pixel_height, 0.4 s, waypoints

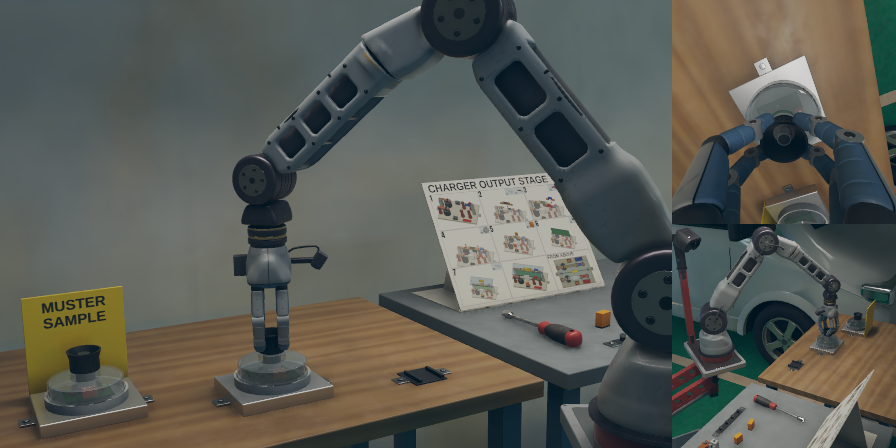R -108 365 1141, 1 100 0, 9 0 -100, 19, tips 19 -17 146, 18 17 146, -18 19 146, -18 -19 146. Base. Camera 455, 0 16 99, 100 2 0

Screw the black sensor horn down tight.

R271337090501605500484t500514495i500478490m500476490r500523490 B500500500
